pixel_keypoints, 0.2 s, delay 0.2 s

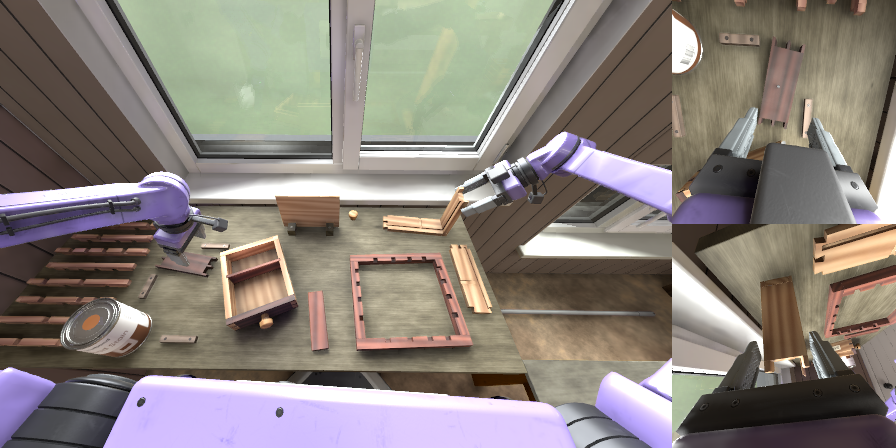R 352 -64 615, -65 40 64, -11 79 -60, 68. L -376 61 581, -27 54 80, 16 -79 59, 73. Base. Head 3 53. Camera 584, 0 -61 -79

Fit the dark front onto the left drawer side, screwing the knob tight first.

R677429500 L347514537361524525341569526 B500500500
